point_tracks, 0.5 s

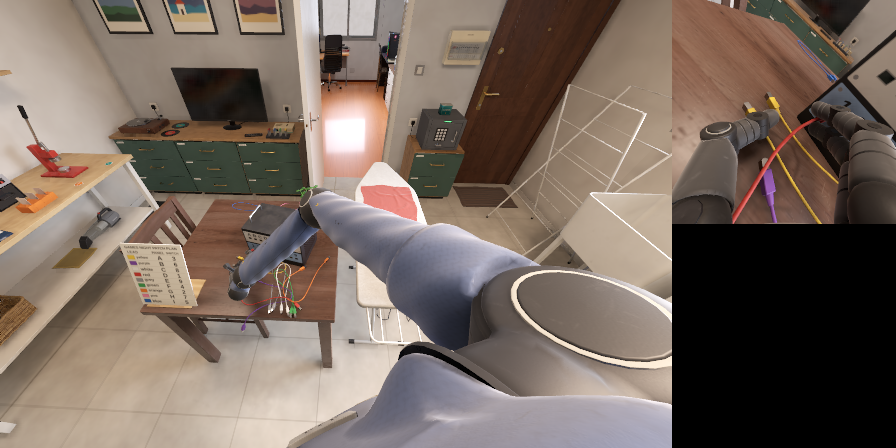R -461 184 1164, -30 -29 91, 74 -67 3, 41, tips 0 -18 176, 15 45 178, -15 46 178. Base. Camera 1731, 0 -72 -69
0: (239.9, 272.1, 1.055)
1: (236.8, 264.5, 1.163)
2: (246.1, 256.2, 1.165)
3: (0.000, -0.018, 0.176)
4: (0.015, 0.045, 0.178)
5: (-0.015, 0.046, 0.178)
base: (0.000, 0.000, 0.000)

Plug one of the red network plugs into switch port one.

0: (241.4, 271.5, 1.057)
1: (237.6, 264.4, 1.164)
2: (248.1, 255.2, 1.167)
3: (0.000, -0.018, 0.177)
4: (0.015, 0.051, 0.179)
5: (-0.015, 0.049, 0.178)
